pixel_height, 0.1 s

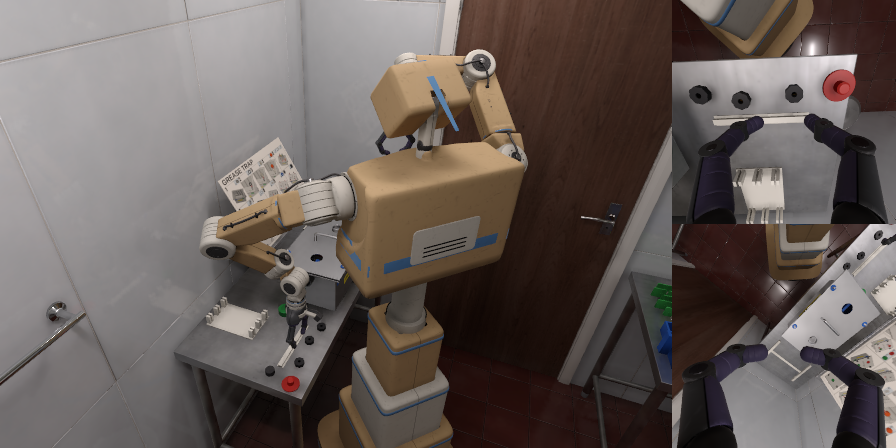R 198 595 1327, 0 100 0, -95 0 -30, 33, tips 0 -25 130, 0 24 130. L -118 1063 948, 0 100 -1, -37 -1 -93, 46, tips 0 31 146, 0 -31 146. Base. Camera 1173, 0 55 84, 100 0 0

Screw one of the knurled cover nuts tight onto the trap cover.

R393154578500500500499i500500500 L298347080501501500499i500501500 B500500500
